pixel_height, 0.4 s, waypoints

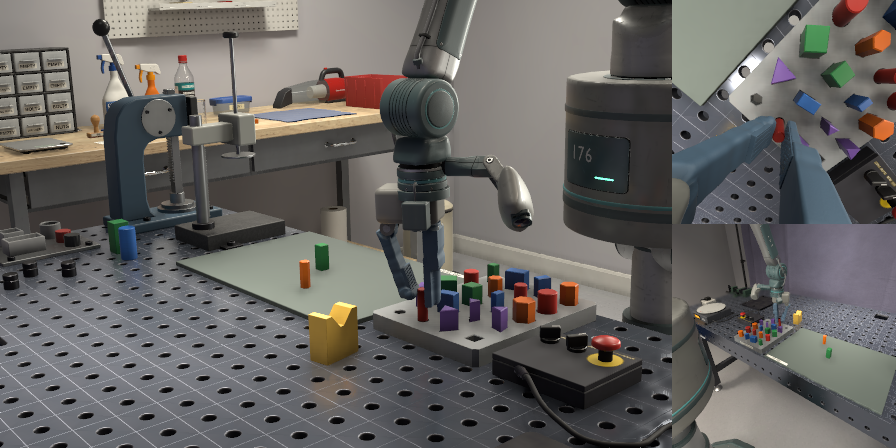R 108 365 1087, 3 100 -1, 93 -3 -36, 12. Base. Camera 425, -1 24 97, 100 4 0

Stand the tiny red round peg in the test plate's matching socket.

R426306043500500500488 B500500500
